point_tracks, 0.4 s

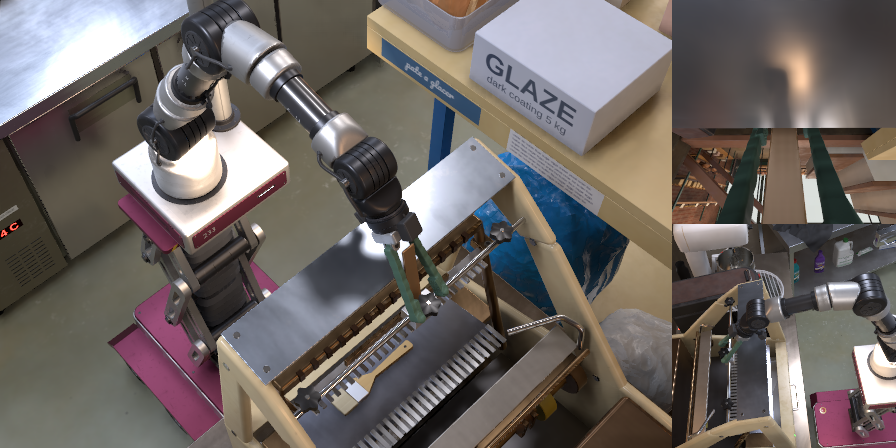R 151 126 1431, 41 81 42, 61 -59 53, 52. Camera 2651, -3 -57 -82
0: (399.3, 241.3, 1.380)
1: (414.6, 314.1, 1.412)
2: (439.2, 286.1, 1.450)

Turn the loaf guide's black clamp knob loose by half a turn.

0: (400.3, 240.6, 1.380)
1: (406.4, 309.8, 1.430)
2: (446.4, 291.0, 1.430)
